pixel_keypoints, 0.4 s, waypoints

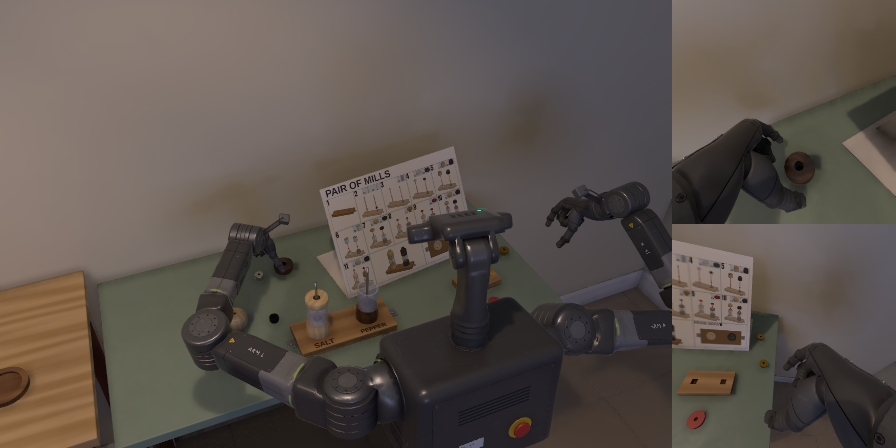R 555 21 1530, -37 74 56, -7 -62 78, 44, tips 16 6 124, 15 87 126, 6 43 74, -10 41 66, -21 40 59. L -164 88 1651, 38 63 68, 35 58 -74, 56, tips 15 2 124, 15 -95 126, 7 -44 74, -10 -41 66, -21 -39 59. Base. Camera 1164, -2 -78 -63

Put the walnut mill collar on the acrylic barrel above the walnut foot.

R745457500722525498712498501t500499500i500500500m500500499r500500500l499500499 L419507503443560505437536501t500497500i500502500m500500500r500500500l500500500 B500500500
